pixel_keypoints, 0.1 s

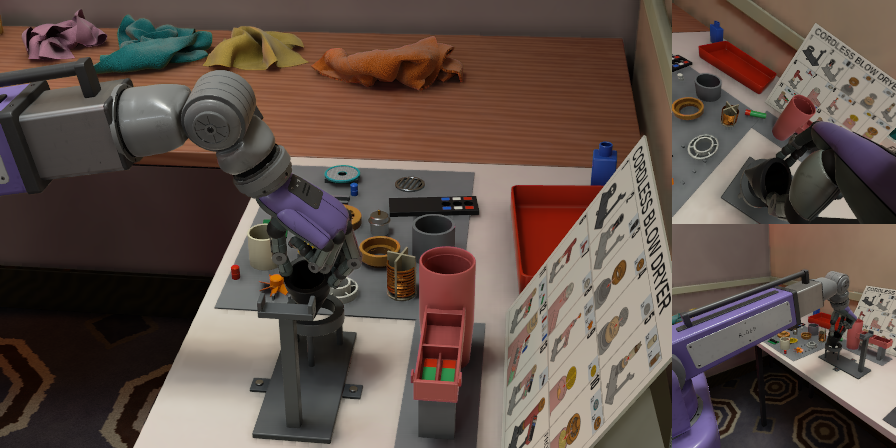R -26 51 1281, -9 79 61, 98 17 -8, 41, tips 12 18 122, 24 73 123, 7 74 123, -8 29 64, -17 30 56. Base. Camera 795, -4 -87 -49

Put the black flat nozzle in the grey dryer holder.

R486446513458570508496581509t506527492i498488498m499487496r500500499l501500500 B500500500
